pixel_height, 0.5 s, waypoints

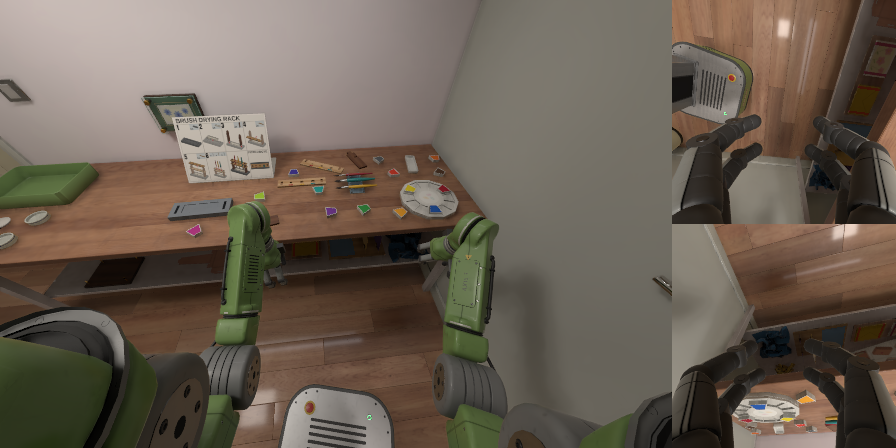R 322 629 410, 3 93 35, -100 0 8, 51, tips 18 -37 146, 18 30 146, -18 30 146, -18 -30 146. L -184 636 358, 8 100 1, -21 0 98, 57, tips 18 40 147, 18 -33 146, -18 -33 146, -18 33 146. Base. Camera 711, 0 75 66, 100 0 0

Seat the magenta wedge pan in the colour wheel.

R432256082500500500509t500499500i500507501m500507501r500493501 L266253081513457470503t500499500i500495501m500495501r500505501
